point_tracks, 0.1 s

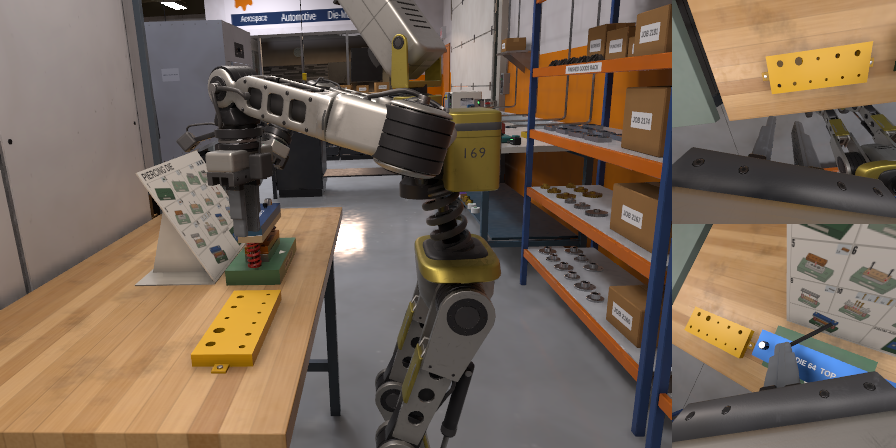R -198 -79 1203, -40 90 -14, -50 -9 86, 0. L -139 3 801, 4 97 25, 41 -25 88, 23. Base. Camera 1283, -4 -97 -25
0: (272.1, 143.9, 1.220)
1: (252.1, 189.3, 1.195)
2: (249.0, 189.0, 1.212)
10: (239.2, 147.9, 0.771)
11: (253.7, 221.8, 0.820)
12: (238.0, 228.7, 0.782)
base: (0.000, 0.000, 0.000)

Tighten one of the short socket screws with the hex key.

0: (263.8, 140.9, 1.205)
1: (247.8, 189.3, 1.192)
2: (245.7, 188.9, 1.210)
10: (239.3, 147.8, 0.771)
11: (253.9, 221.7, 0.820)
12: (238.2, 228.6, 0.782)
